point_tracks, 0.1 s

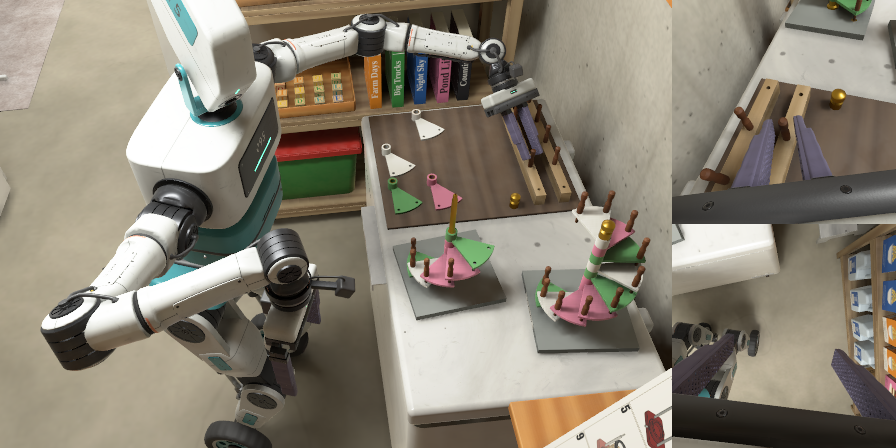R -57 213 1136, 6 65 76, -26 74 -62, 128. L 473 -174 1652, 39 92 8, -88 39 -28, 26. Base. Camera 1248, -6 -65 -76
0: (292.9, 310.7, 1.045)
1: (313.1, 314.0, 1.182)
2: (287.4, 390.4, 1.090)
10: (512.1, 105.0, 1.643)
11: (522.7, 154.7, 1.646)
12: (537.8, 147.8, 1.659)
base: (0.000, 0.000, 0.000)

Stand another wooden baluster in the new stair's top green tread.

0: (292.8, 310.7, 1.045)
1: (313.0, 314.0, 1.182)
2: (287.3, 390.4, 1.090)
10: (511.8, 108.4, 1.650)
11: (522.4, 157.8, 1.653)
12: (537.4, 150.9, 1.666)
